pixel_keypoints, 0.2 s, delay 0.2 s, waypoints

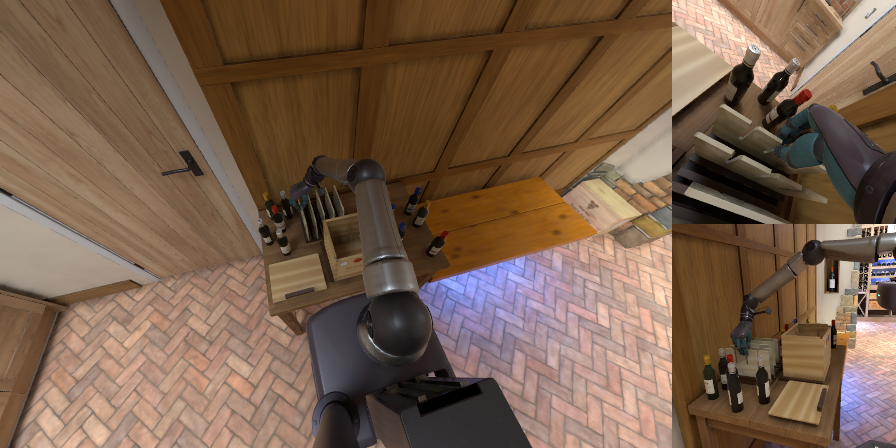R -161 -80 1055, 0 55 84, -96 23 -15, 0, tips 16 39 125, 24 54 126, 7 55 125, -10 42 56, -22 42 51. Base. Camera 991, 0 -55 -84

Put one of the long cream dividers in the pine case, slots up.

R460437467464465469462465471t501513495i498493497m499494497r500500500l501499501 B499501500
